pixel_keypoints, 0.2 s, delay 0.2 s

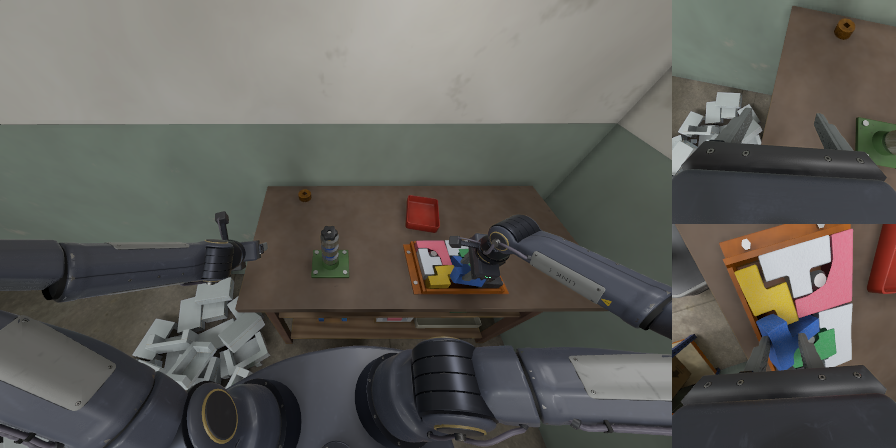R 379 132 693, 4 49 87, 17 -86 48, 41. L -259 70 697, -7 -1 100, 99 -9 7, 90. Camera 700, 0 -63 -77

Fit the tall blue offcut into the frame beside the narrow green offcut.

R646560489625585512628559493 L396542500
